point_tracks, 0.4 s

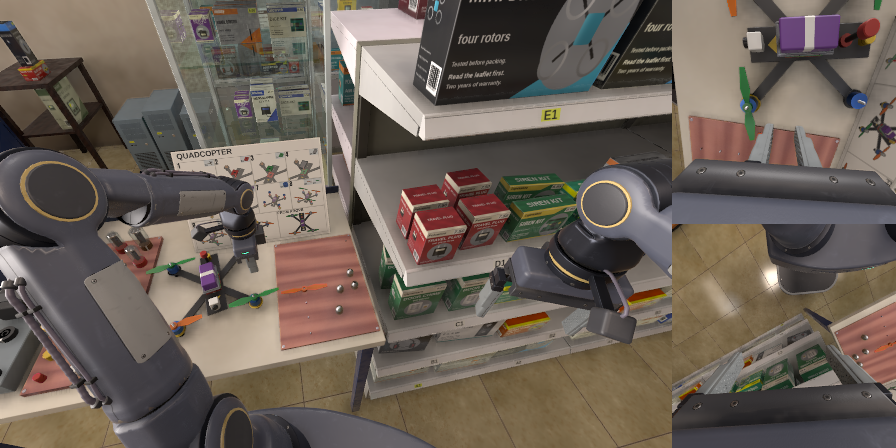R 276 134 423, 0 70 71, -97 -16 16, 110. L -212 98 743, -1 69 72, -28 -69 67, 28. Base. Camera 701, 0 -70 -72
0: (572.9, 265.9, 0.338)
1: (574.2, 324.8, 0.413)
2: (477.7, 305.8, 0.434)
10: (241.4, 229.3, 0.657)
11: (251.1, 254.2, 0.759)
12: (252.7, 268.8, 0.727)
base: (0.000, 0.000, 0.000)

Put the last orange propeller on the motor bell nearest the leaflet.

0: (573.3, 266.3, 0.337)
1: (574.4, 325.0, 0.413)
2: (477.8, 306.0, 0.433)
10: (286.5, 242.6, 0.667)
11: (290.8, 265.3, 0.770)
12: (293.1, 280.4, 0.737)
